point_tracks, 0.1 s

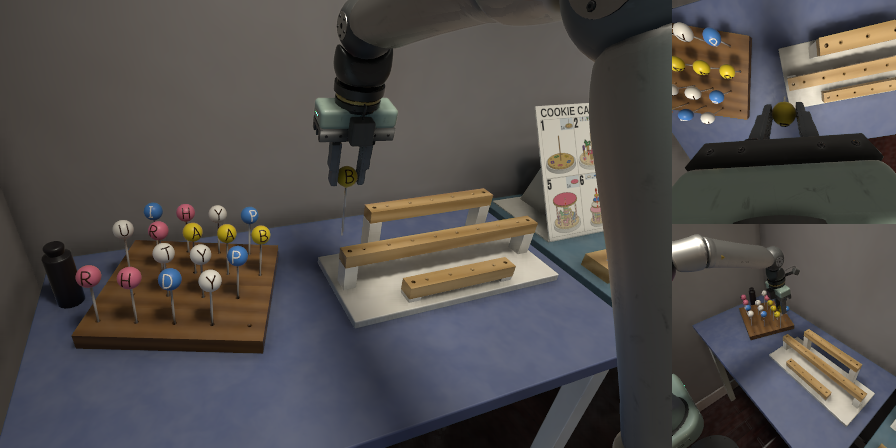R 17 -75 681, -10 77 63, 97 -7 25, 33. Base. Camera 543, 6 -85 -52
0: (356.0, 103.0, 0.606)
1: (329.4, 175.9, 0.674)
2: (361.7, 174.4, 0.687)
base: (0.000, 0.000, 0.000)

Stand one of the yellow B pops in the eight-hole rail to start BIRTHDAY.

0: (375.5, 108.0, 0.635)
1: (348.6, 177.9, 0.703)
2: (378.0, 175.2, 0.719)
